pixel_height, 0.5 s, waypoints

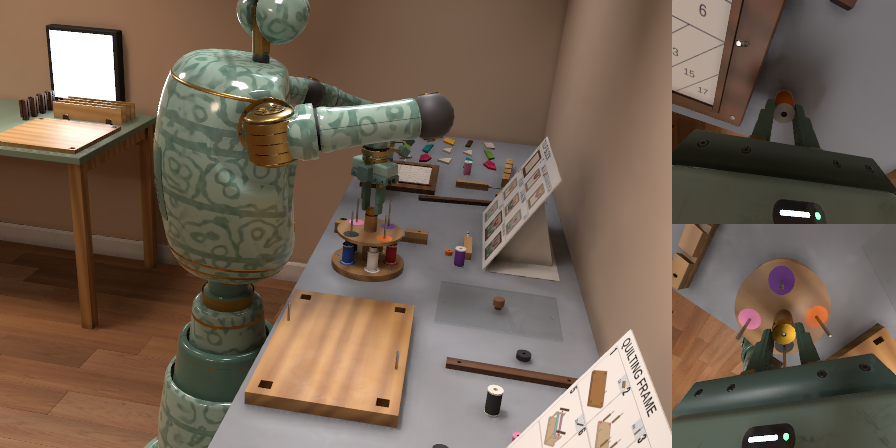R 127 619 1637, 1 100 -1, 71 -2 -70, 30. L 191 732 2182, -1 100 0, 4 0 -100, 25. Base. Camera 778, 2 38 93, 100 -6 0

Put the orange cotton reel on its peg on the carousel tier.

R371206159500502500518 L380180044501500500497 B500500500
